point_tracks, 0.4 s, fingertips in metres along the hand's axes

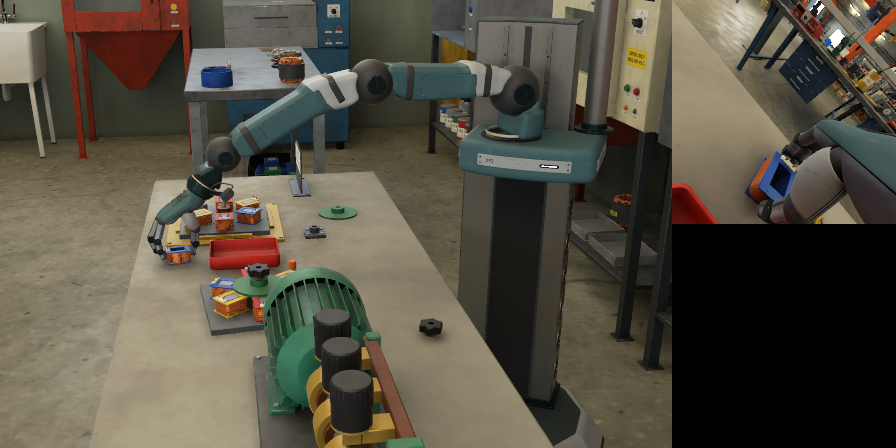R -347 60 1808, -1 93 37, -96 10 -27, 47, tips 15 15 124, 22 76 125, 4 77 125. Base. Camera 681, -1 -94 -33
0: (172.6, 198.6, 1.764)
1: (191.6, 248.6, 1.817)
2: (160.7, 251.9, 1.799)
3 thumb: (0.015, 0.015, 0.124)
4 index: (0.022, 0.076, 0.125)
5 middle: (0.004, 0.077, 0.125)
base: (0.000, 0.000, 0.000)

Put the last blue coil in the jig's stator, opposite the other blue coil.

0: (177.5, 195.8, 1.802)
1: (188.1, 251.1, 1.807)
2: (164.9, 250.0, 1.813)
3 thumb: (0.016, 0.032, 0.122)
4 index: (0.021, 0.065, 0.123)
5 middle: (0.004, 0.071, 0.124)
